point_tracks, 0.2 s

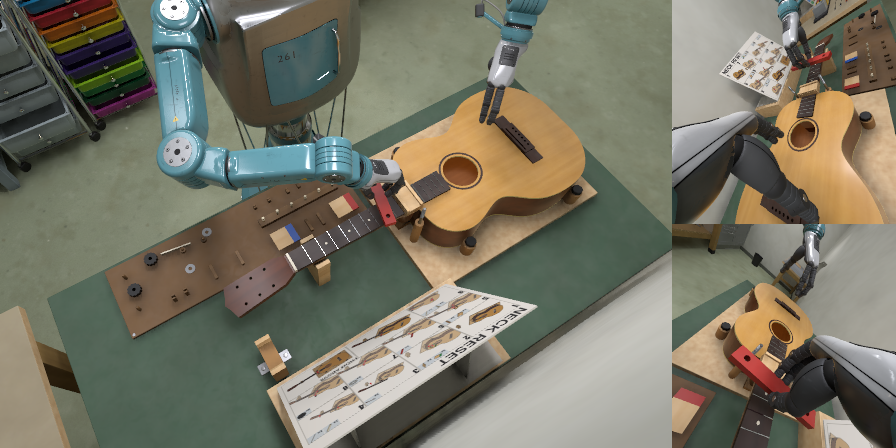R 93 -69 1041, 1 44 90, 95 -29 13, 19, tips 15 30 124, 24 64 125, 6 64 125. L 349 -287 1107, 0 44 90, 23 -87 43, 96, tips 15 12 123, 21 -106 124, 4 -106 125. Base. Camera 1089, 0 -45 -89
0: (382.1, 160.1, 0.933)
1: (369.4, 193.5, 1.038)
2: (386.4, 188.4, 1.043)
3: (0.015, 0.030, 0.124)
4: (0.024, 0.064, 0.125)
5: (0.006, 0.064, 0.125)
10: (503.3, 58.9, 0.999)
11: (489.4, 79.3, 1.132)
12: (484.5, 117.7, 1.082)
13: (0.015, 0.012, 0.123)
14: (0.021, -0.106, 0.124)
15: (0.004, -0.106, 0.125)
base: (0.000, 0.000, 0.000)

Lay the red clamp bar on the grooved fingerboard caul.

0: (407.2, 152.5, 0.933)
1: (396.1, 186.3, 1.039)
2: (405.5, 181.5, 1.043)
3: (0.015, 0.045, 0.120)
4: (0.023, 0.057, 0.124)
5: (0.006, 0.056, 0.122)
10: (503.2, 58.7, 0.999)
11: (489.3, 79.2, 1.132)
12: (484.4, 117.6, 1.082)
